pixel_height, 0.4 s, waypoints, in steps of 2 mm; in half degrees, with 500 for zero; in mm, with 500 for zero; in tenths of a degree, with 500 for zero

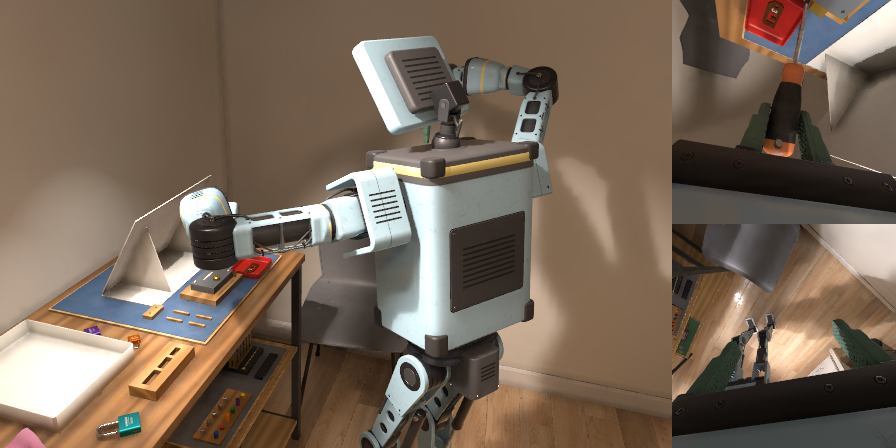R 371 469 1829, 0 100 0, 85 0 53, 110. L -306 647 1479, 4 59 81, -100 1 3, 33. Base. Camera 1728, 1 40 92, 100 -3 0

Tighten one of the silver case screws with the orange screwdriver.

L225222535500500500468 B500500500
